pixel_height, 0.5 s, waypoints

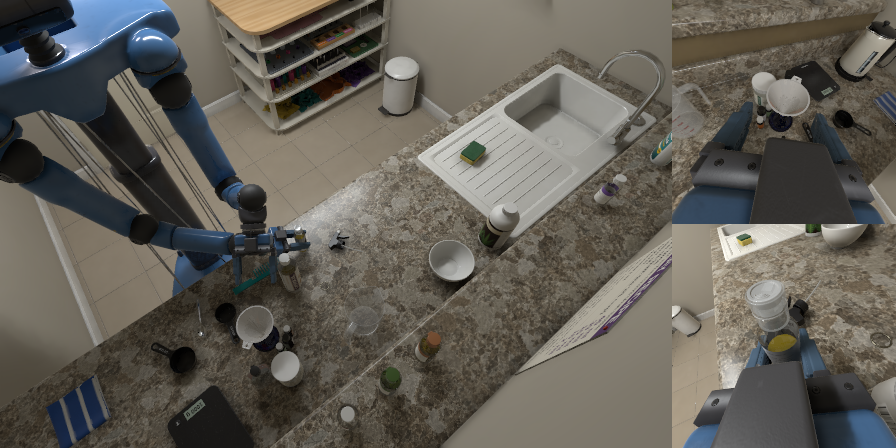R -161 1147 632, 86 41 30, 32 0 -95, 41. L -259 944 399, 3 52 -85, -100 0 -3, 85. Base. Camera 1215, -4 86 52, 100 4 0

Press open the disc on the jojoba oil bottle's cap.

R289240113491508497494 L213295261521506499423 B500500500
